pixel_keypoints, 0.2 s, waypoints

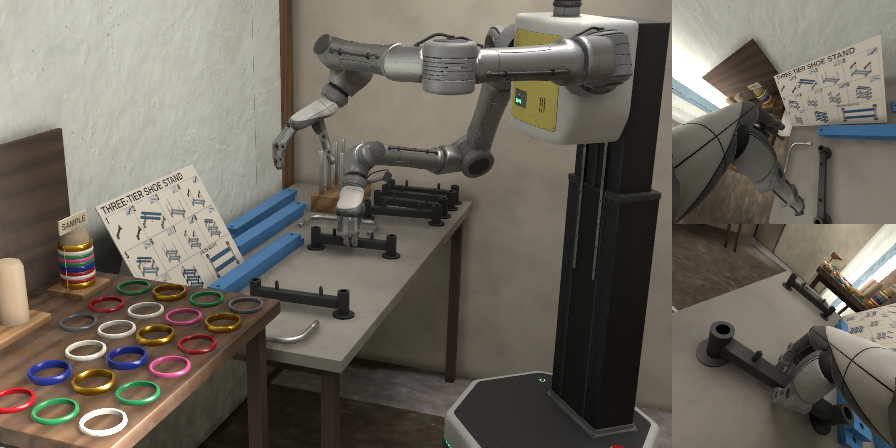R 48 45 2379, 0 95 30, -31 29 -90, 21, tips 15 30 134, 26 67 135, 7 67 135, -11 47 60. L -70 -145 1944, 0 95 31, 96 -9 26, 104, tips 9 10 133, 25 -112 135, 6 -113 135, -11 -113 131. Base. Camera 809, 0 -95 -31

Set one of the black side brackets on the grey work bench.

R516461500519518503513527497t499492500i500510500m500510500r500498505 L468326500494401500442406500
